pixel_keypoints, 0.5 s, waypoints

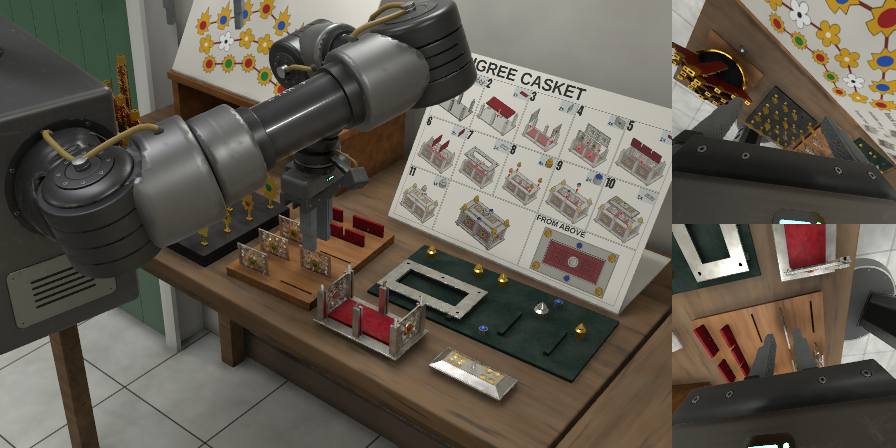R -29 19 1322, -1 85 52, -57 43 -70, 24. L -224 -351 1525, 0 85 52, 98 10 -17, 110. Base. Camera 788, 1 -85 -52

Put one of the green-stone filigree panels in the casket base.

R478434510487528510470548510 L364113500 B500500500
